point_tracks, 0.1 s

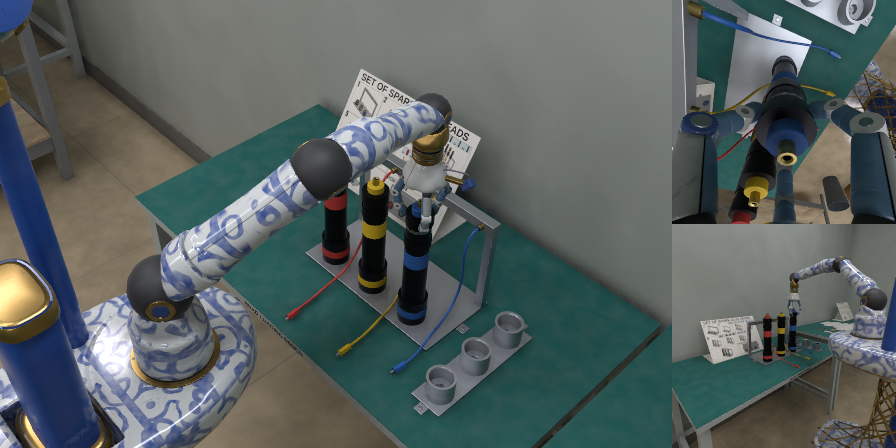R 174 -19 1634, 0 73 68, -85 36 -39, 52, tips 0 -31 146, 30 19 146, -30 19 146. Base. Camera 2132, 0 -73 -68
0: (424.9, 168.1, 1.552)
1: (434.2, 207.7, 1.648)
2: (406.0, 220.2, 1.620)
3: (0.000, -0.031, 0.146)
4: (0.030, 0.019, 0.146)
5: (-0.030, 0.019, 0.146)
base: (0.000, 0.000, 0.000)

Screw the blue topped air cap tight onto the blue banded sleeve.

0: (424.2, 170.5, 1.556)
1: (430.6, 211.1, 1.649)
2: (408.3, 221.0, 1.627)
3: (0.000, -0.008, 0.136)
4: (-0.004, 0.001, 0.129)
5: (0.005, 0.002, 0.128)
